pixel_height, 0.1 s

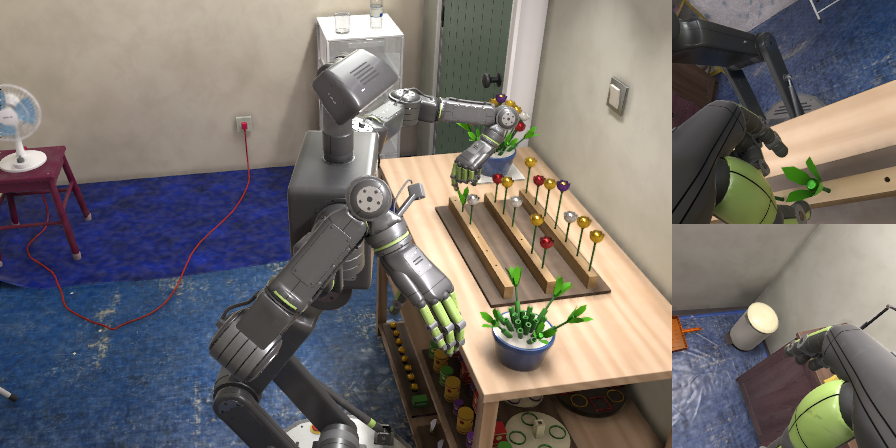R 127 715 840, -1 100 0, 76 0 -64, 96, tips 15 -12 123, 21 106 124, 4 106 125, -13 107 122, -28 104 102. L 362 1001 1800, -1 100 0, 90 0 44, 29, tips 15 -16 124, 15 -77 125, 6 -44 74, -10 -40 66, -21 -39 60. Base. Camera 1149, -1 53 85, 100 2 0

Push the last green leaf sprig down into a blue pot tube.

R424323434t500500500 L464184144500516501499t500499500i500500500m500500500r500500500l500501499 B500500500
